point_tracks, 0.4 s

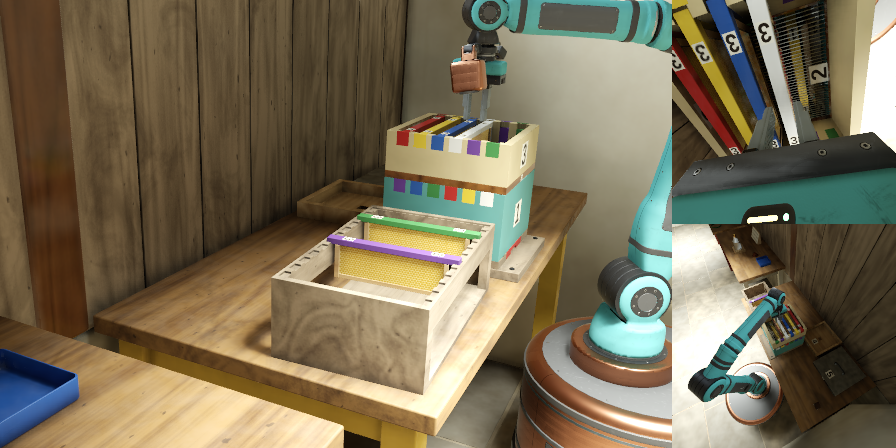R 313 -245 1630, -3 95 32, 88 17 -43, 27. Camera 609, 3 -95 -32
0: (479.1, 59.5, 1.592)
1: (464.1, 112.7, 1.640)
2: (484.3, 115.0, 1.620)

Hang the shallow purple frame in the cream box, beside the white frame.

0: (469.6, 47.2, 1.522)
1: (455.6, 103.0, 1.575)
2: (474.4, 105.8, 1.545)
